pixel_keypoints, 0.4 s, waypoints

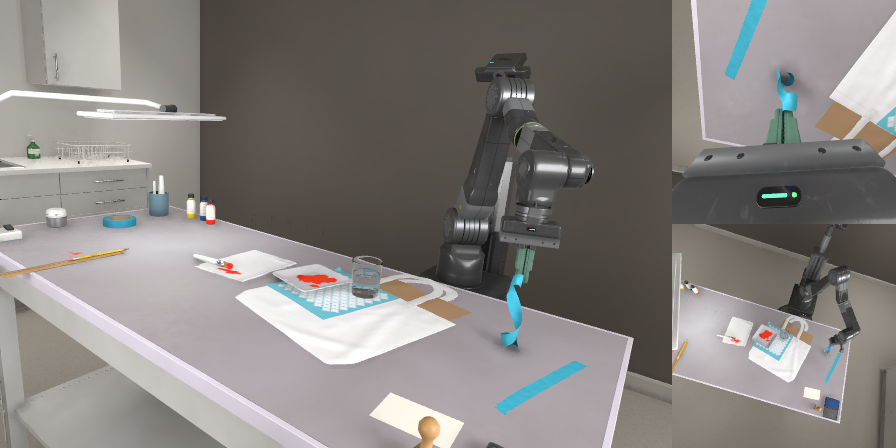R 389 109 949, -7 97 23, -96 -13 27, 2. Camera 450, 7 -97 -23

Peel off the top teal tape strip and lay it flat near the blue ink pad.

R690495506684578507677576505
